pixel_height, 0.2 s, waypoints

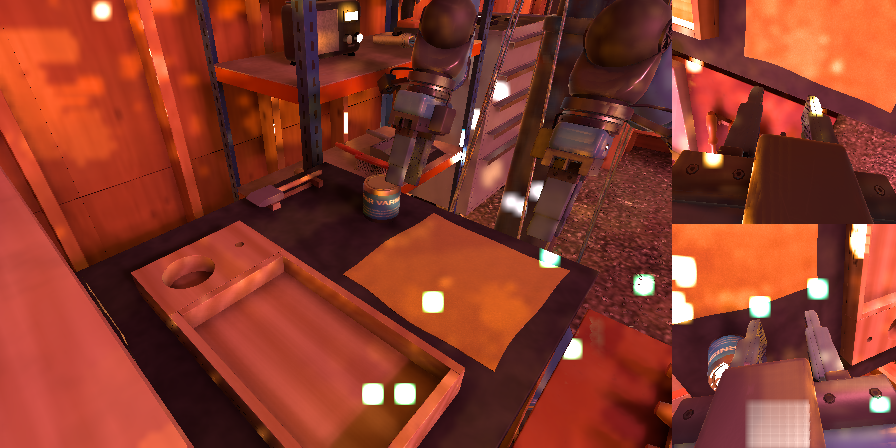R 102 273 537, -24 93 -26, -64 -36 -69, 40. L 259 273 392, -23 94 -26, 63 35 69, 40. Base. Camera 416, -1 56 83, 100 2 0

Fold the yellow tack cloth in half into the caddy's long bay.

R402186125500500500500 L541237126500500500500 B500500500
